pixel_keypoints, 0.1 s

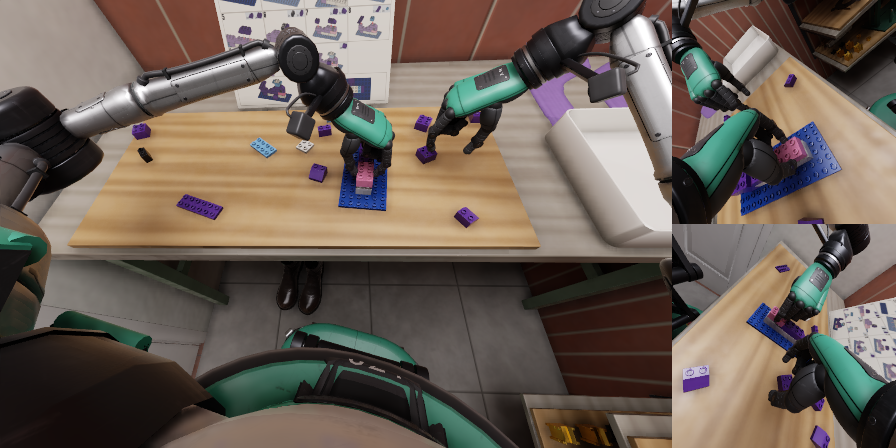R 213 -144 440, 5 48 88, -99 -9 10, 32, tips 15 14 124, 15 79 125, 6 43 74, -10 40 66, -22 39 59. L 59 -103 458, 4 47 88, -99 -7 8, 16, tips 16 -25 124, 16 -65 125, 7 -45 63, -10 -43 56, -22 -42 51. Base. Camera 419, -4 -48 -87

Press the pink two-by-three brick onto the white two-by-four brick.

R645287500625385500599382499t500500500i500499500m500500500r500500500l500500500 L535343511524421507534422510t502480494i502520493m500500500r500501500l500500500 B500500500
